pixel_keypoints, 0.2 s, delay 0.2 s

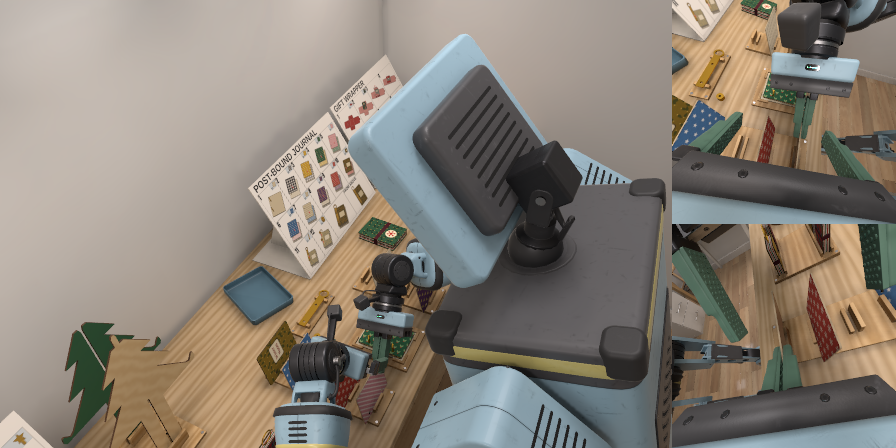R 90 303 1170, -15 99 -8, -84 -9 53, 1. L 42 265 1131, 38 14 92, 89 24 -40, 110. Base. Camera 1056, -7 -77 -64

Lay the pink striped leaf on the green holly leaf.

R546611489542698490535695487 L497698500 B500500500
